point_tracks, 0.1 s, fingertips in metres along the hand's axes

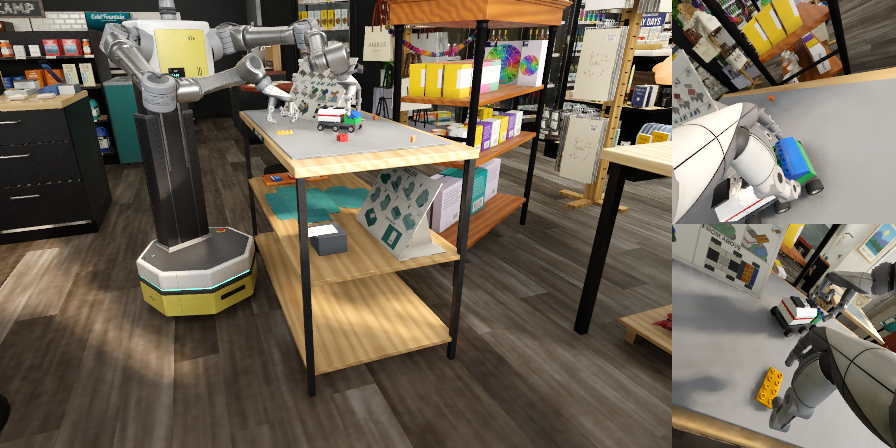R -204 -393 1658, 2 92 38, 98 -9 18, 33, tips 14 16 125, 16 85 126, 7 47 80, -11 43 72. L 68 -438 1670, 3 93 38, -40 36 -84, 46, tips 12 -9 134, 17 -94 135, 7 -48 71, -11 -45 63. Base. Camera 1167, -2 -92 -38
0: (280.3, 89.1, 1.612)
1: (275.4, 121.8, 1.653)
2: (289.2, 121.1, 1.662)
3 thumb: (0.014, 0.016, 0.125)
4 index: (0.016, 0.085, 0.126)
5 middle: (0.007, 0.047, 0.080)
6 ring: (-0.011, 0.043, 0.072)
10: (352.1, 78.2, 1.625)
11: (349.3, 111.8, 1.642)
12: (355.5, 109.5, 1.698)
13 thumb: (0.012, -0.009, 0.134)
14 index: (0.017, -0.094, 0.135)
15 middle: (0.007, -0.048, 0.071)
16 ring: (-0.011, -0.045, 0.063)
base: (0.000, 0.000, 0.000)

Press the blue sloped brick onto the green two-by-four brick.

0: (280.2, 89.1, 1.612)
1: (275.4, 121.8, 1.653)
2: (289.2, 121.1, 1.662)
4 index: (0.016, 0.085, 0.125)
5 middle: (0.007, 0.047, 0.079)
10: (352.1, 77.5, 1.625)
11: (349.3, 111.1, 1.642)
12: (355.6, 108.8, 1.699)
13 thumb: (0.011, -0.007, 0.134)
14 index: (0.017, -0.095, 0.135)
15 middle: (0.007, -0.048, 0.078)
16 ring: (-0.011, -0.044, 0.069)
